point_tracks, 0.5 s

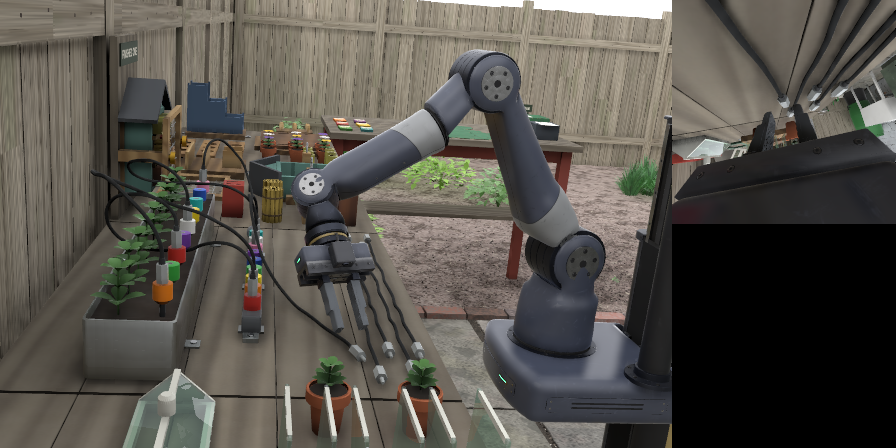R 20 145 1108, 24 86 -44, 91 -4 41, 29. Base. Camera 472, 7 -96 -26
0: (329.4, 249.8, 1.161)
1: (333.6, 322.4, 1.098)
2: (363.4, 319.2, 1.118)
base: (0.000, 0.000, 0.000)

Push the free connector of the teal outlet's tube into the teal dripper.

0: (333.4, 272.1, 1.151)
1: (336.9, 346.7, 1.087)
2: (367.3, 343.2, 1.107)
